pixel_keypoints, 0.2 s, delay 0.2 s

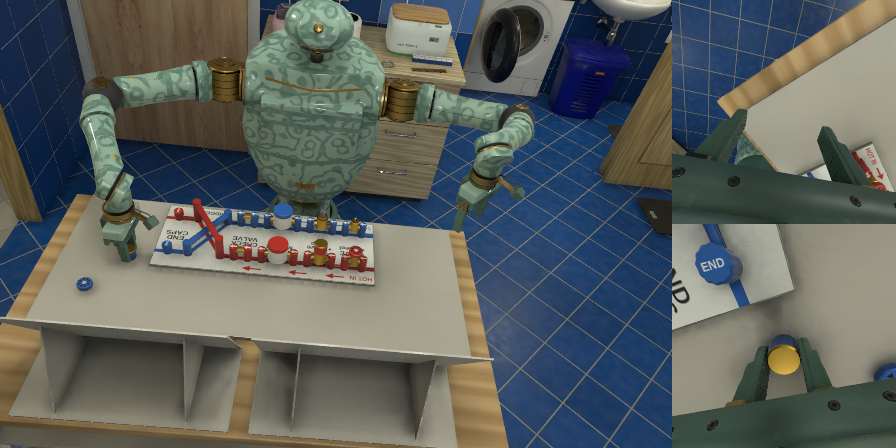R -511 68 1335, -10 72 68, -11 68 -73, 32. L 329 -12 1341, -10 72 68, -73 42 -55, 79. Base. Camera 1045, 11 -72 -68

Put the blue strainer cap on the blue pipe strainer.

R292458476302505474298523480 L644436500 B500500500
